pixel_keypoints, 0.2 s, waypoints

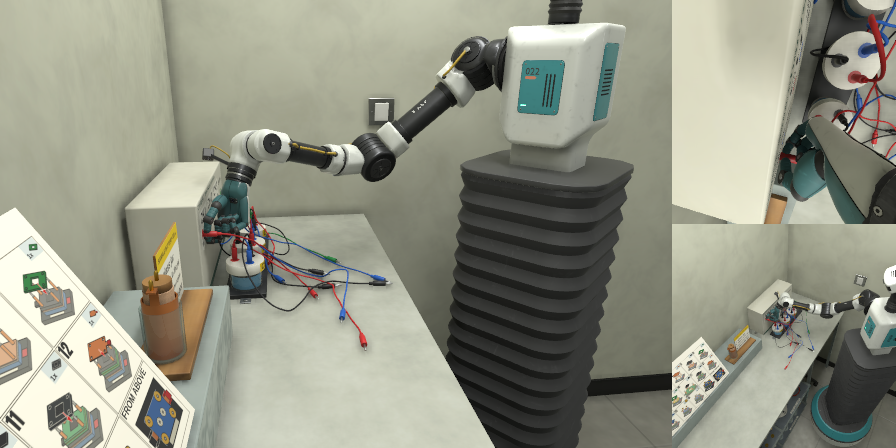R -278 22 1028, -39 59 -71, 6 78 62, 0, tips 14 42 108, 18 60 111, 6 46 62, -10 44 56, -22 42 51. Base. Camera 512, 0 -95 -33

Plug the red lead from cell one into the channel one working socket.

R395465498363503495365518499t509528477i507470477m500500500r500500500l500500500 B500500500
